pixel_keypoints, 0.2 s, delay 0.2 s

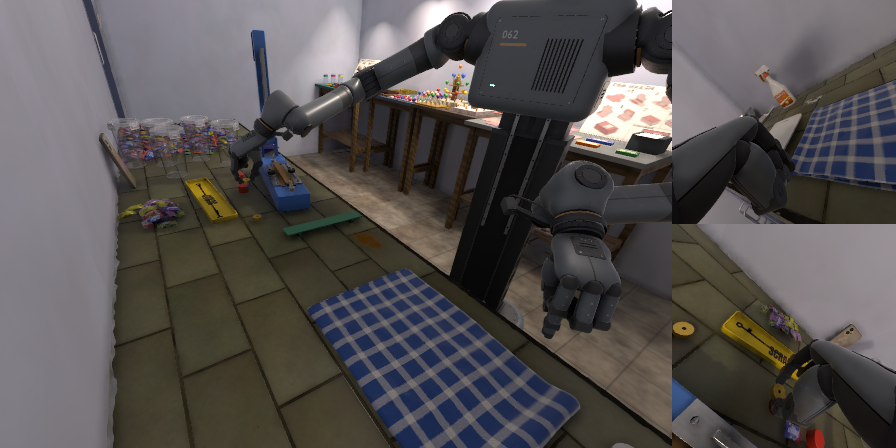R -262 -136 886, -13 79 60, -91 14 -38, 8, tips 16 30 123, 25 63 124, 6 45 65, -13 42 58. L 303 145 422, -14 97 19, 29 -14 95, 0, tips 24 -44 81, 24 -47 124, 6 -44 75, -13 -41 67. Base. Camera 395, 4 -86 -50

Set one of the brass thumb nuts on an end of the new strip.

R423339570427395563422397568t501508498i499492498m500500500r500500500 L742530501t500500500i500501500m500500501r500500500 B500500500
